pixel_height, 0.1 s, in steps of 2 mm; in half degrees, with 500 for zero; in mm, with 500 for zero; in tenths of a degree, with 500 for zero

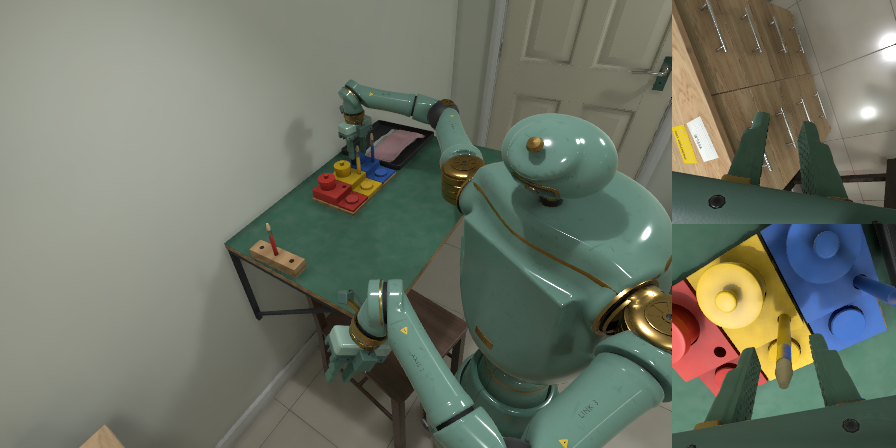R -6 699 1194, -1 100 -1, 79 1 61, 42. L -77 713 383, -49 86 -13, 83 50 22, 25. Base. Camera 1782, -8 65 76, 99 12 0

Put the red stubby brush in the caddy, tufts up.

R356145554500500500500 L338374534 B500500500
